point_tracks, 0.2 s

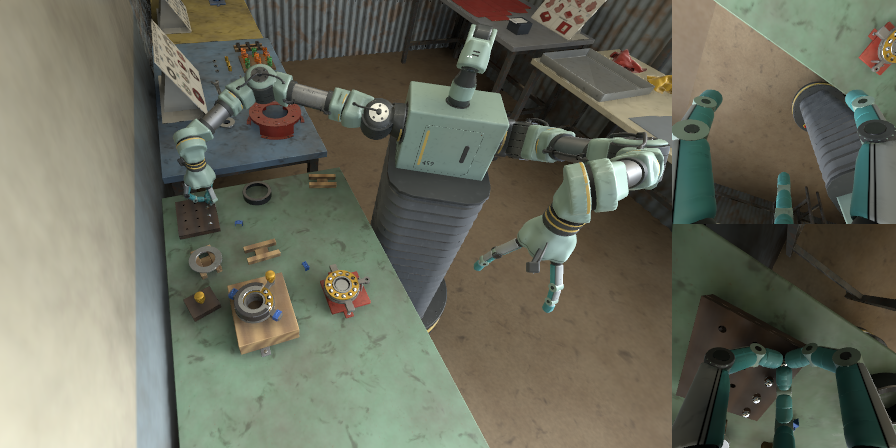R -437 -80 1230, -8 65 75, 94 -22 28, 6, tips 0 -11 132, 9 5 132, -10 6 133. L 374 97 744, -7 65 76, -99 -16 4, 142, tips 0 82 147, 71 -41 147, -71 -41 147. Base. Camera 928, 7 -65 -75
0: (197.7, 172.4, 1.140)
1: (201.1, 200.1, 1.227)
2: (209.0, 198.6, 1.234)
3: (0.000, -0.011, 0.132)
4: (0.009, 0.005, 0.132)
5: (-0.010, 0.006, 0.133)
10: (549.3, 233.6, 0.654)
11: (479.0, 264.3, 0.748)
12: (559.2, 277.3, 0.741)
13: (0.000, 0.082, 0.147)
14: (0.071, -0.041, 0.147)
15: (-0.071, -0.041, 0.147)
base: (0.000, 0.000, 0.000)

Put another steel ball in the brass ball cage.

0: (200.8, 170.3, 1.119)
1: (205.0, 198.5, 1.207)
2: (211.3, 197.3, 1.212)
3: (0.000, -0.006, 0.130)
4: (0.004, 0.002, 0.129)
5: (-0.004, 0.002, 0.129)
10: (549.4, 233.5, 0.654)
11: (479.1, 264.2, 0.747)
12: (559.3, 277.2, 0.741)
